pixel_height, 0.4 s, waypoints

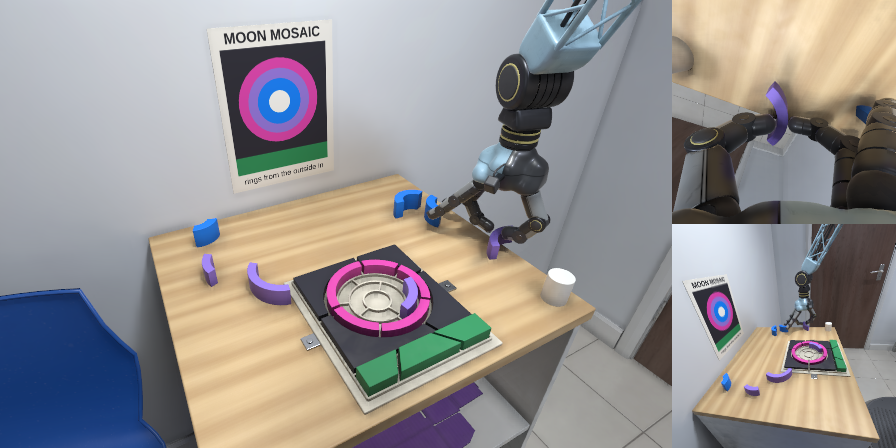R 299 437 638, 0 100 0, -74 0 67, 15, tips 0 -23 159, 30 119 162, 0 15 160, -30 119 162. Base. Camera 470, 0 55 84, 100 1 0

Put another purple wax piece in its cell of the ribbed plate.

R494233030500500500490t500506499i500506495m500498500r500506495 B500500500
